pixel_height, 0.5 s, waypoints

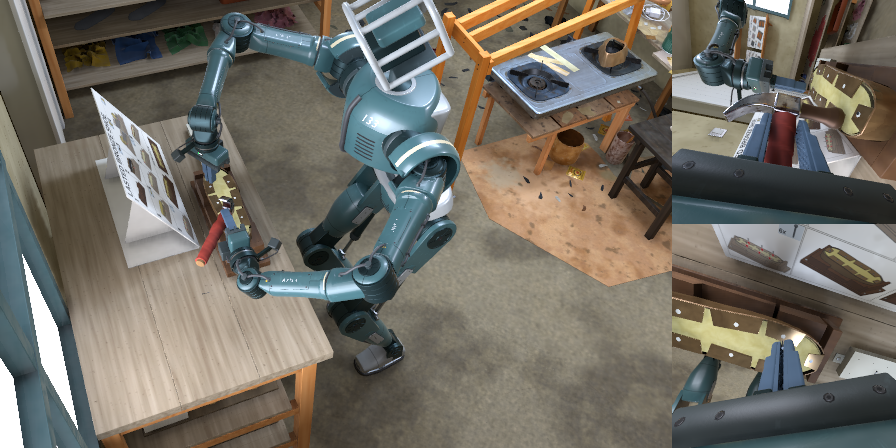R -250 1348 1269, 1 100 1, -81 0 59, 2. L -187 1308 1092, -39 1 92, 0 100 -1, 30. Base. Camera 1476, 5 77 64, 100 -7 0

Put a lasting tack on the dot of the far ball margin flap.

R210180113500500499498 L225219165499500500470 B500500500
